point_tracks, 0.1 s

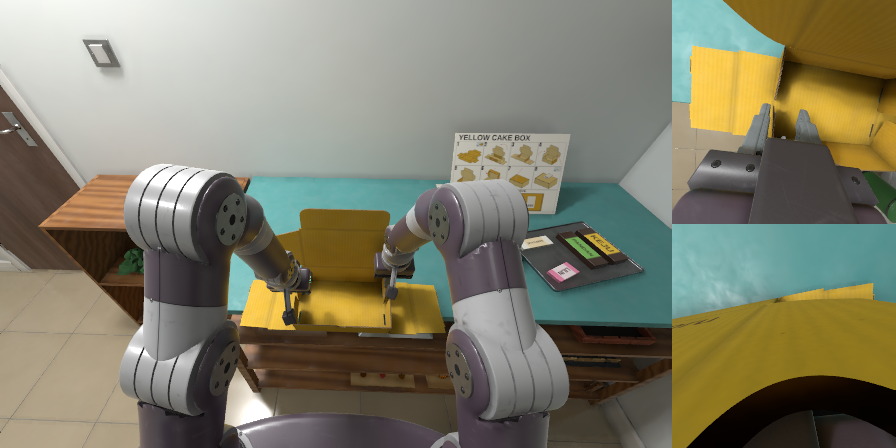R 145 161 788, 1 58 81, 100 3 -3, 0. L -98 170 744, 9 41 91, 100 0 -10, 37. Base. Camera 1541, 0 -72 -69
0: (393.8, 260.3, 0.691)
1: (383.5, 280.6, 0.788)
2: (390.7, 280.9, 0.788)
10: (286.9, 276.9, 0.635)
11: (308.6, 287.7, 0.741)
12: (287.4, 287.2, 0.747)
base: (0.000, 0.000, 0.000)

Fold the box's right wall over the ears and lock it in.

0: (393.6, 261.1, 0.693)
1: (383.3, 281.4, 0.791)
2: (390.5, 281.6, 0.790)
10: (282.9, 290.9, 0.658)
11: (303.2, 294.7, 0.769)
12: (286.4, 294.2, 0.774)
